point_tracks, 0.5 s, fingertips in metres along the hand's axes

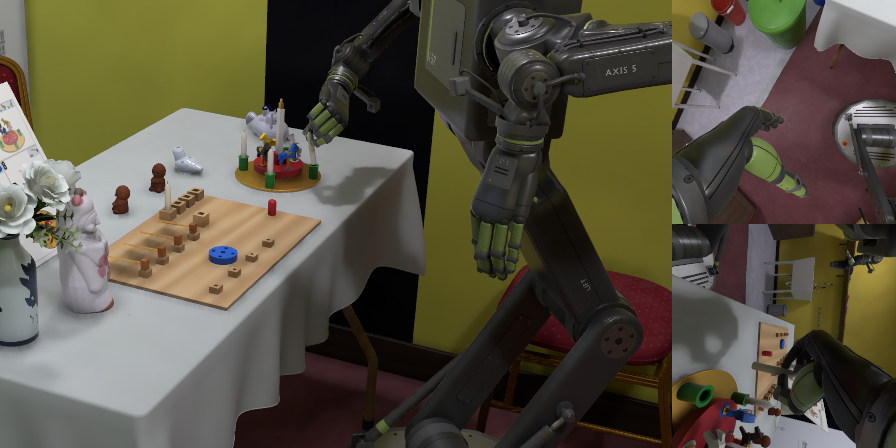R -58 -163 2289, -71 71 -4, 37 32 -87, 2, tips 17 32 106, 19 54 108, 7 44 67, -10 42 60, -22 40 54. L 230 12 1493, 33 60 73, 58 -74 35, 96, tips 15 12 123, 21 -106 124, 4 -106 125, -13 -107 122, -28 -104 102. Base. Camera 1635, 6 -91 -41
0: (348.1, 101.8, 2.294)
1: (304.9, 141.8, 2.299)
2: (308.6, 144.6, 2.280)
3 thumb: (0.017, 0.032, 0.106)
4 index: (0.019, 0.054, 0.108)
5 middle: (0.007, 0.044, 0.067)
6 ring: (-0.010, 0.042, 0.060)
7 little: (-0.022, 0.040, 0.054)
10: (486.9, 175.2, 1.405)
11: (529.9, 200.2, 1.513)
12: (484.4, 264.7, 1.473)
13 thumb: (0.015, 0.012, 0.123)
14 index: (0.021, -0.106, 0.124)
15 middle: (0.004, -0.106, 0.125)
16 ring: (-0.013, -0.107, 0.122)
17 little: (-0.028, -0.104, 0.102)
base: (0.000, 0.000, 0.000)

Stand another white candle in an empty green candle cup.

0: (356.8, 105.9, 2.362)
1: (309.7, 137.5, 2.350)
2: (313.5, 139.9, 2.333)
3 thumb: (0.018, 0.033, 0.105)
4 index: (0.019, 0.052, 0.108)
6 ring: (-0.010, 0.041, 0.061)
7 little: (-0.021, 0.040, 0.055)
10: (486.4, 175.0, 1.405)
11: (529.5, 200.0, 1.513)
12: (484.0, 264.6, 1.473)
